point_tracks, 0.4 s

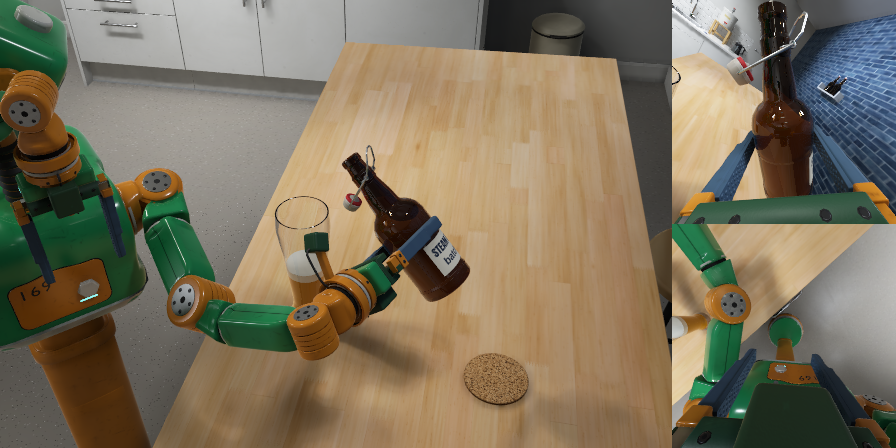R -322 45 915, 3 78 63, -85 35 -39, 80. L 105 16 1000, 58 -49 65, 57 -33 -75, 76. Camera 1828, -3 -78 -63
0: (56.9, 182.1, 0.839)
1: (120.8, 244.5, 0.934)
2: (43.3, 273.3, 0.895)
10: (362.7, 281.1, 0.921)
11: (433.8, 223.4, 0.963)
12: (388.7, 245.1, 1.036)

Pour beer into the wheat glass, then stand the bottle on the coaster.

0: (55.8, 182.1, 0.839)
1: (119.9, 244.5, 0.934)
2: (42.3, 273.3, 0.895)
10: (361.7, 280.0, 0.921)
11: (430.0, 222.9, 0.966)
12: (390.0, 242.4, 1.031)
